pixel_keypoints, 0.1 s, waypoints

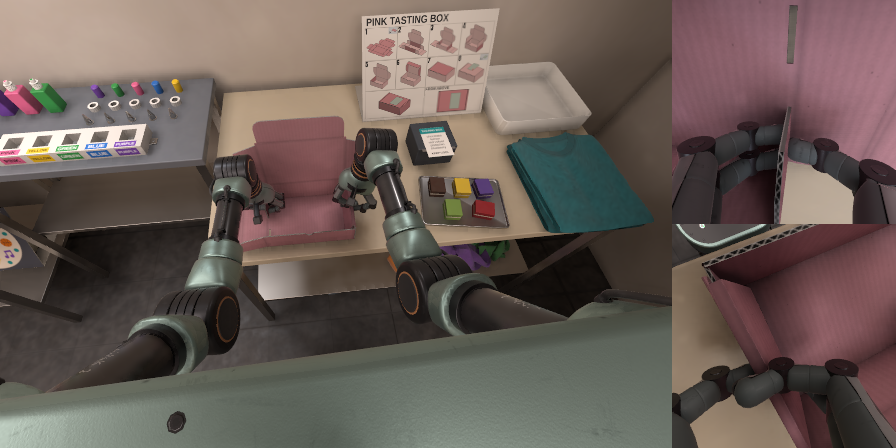R 24 -48 830, -25 50 83, -94 -33 -9, 5, tips 0 -28 127, 12 -17 95, -12 5 148. L -190 -46 866, 9 27 96, -99 14 5, 0, tips 0 10 129, 12 -5 131, -12 -5 132. Base. Camera 747, 0 -49 -87

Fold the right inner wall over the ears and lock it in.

R521435506510478504504473506t500503499i500492498m500498499 L418451501429475502436474502t500491494i500506497m500509494 B500500500
